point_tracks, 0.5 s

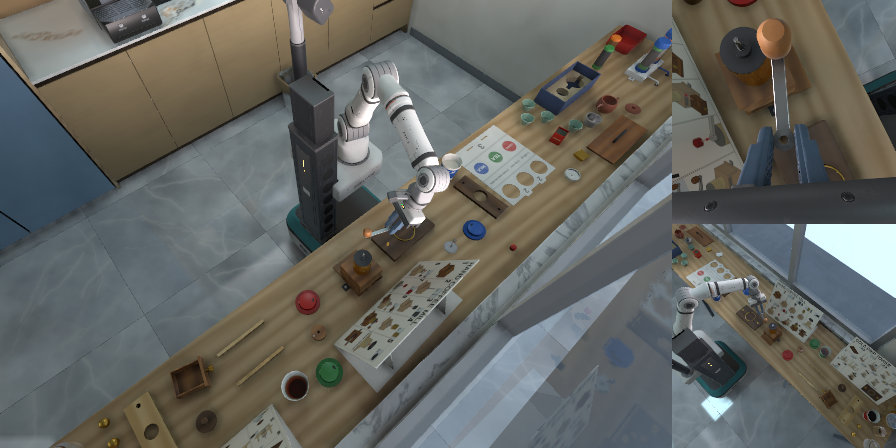R 172 10 1154, -40 58 71, -35 -81 47, 18. Base. Camera 1212, 1 -50 -87
0: (410.9, 202.2, 1.069)
1: (392.6, 231.1, 1.145)
2: (387.4, 221.1, 1.163)
base: (0.000, 0.000, 0.000)

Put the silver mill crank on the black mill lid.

0: (382.8, 218.7, 1.030)
1: (367.6, 248.3, 1.104)
2: (363.5, 243.5, 1.112)
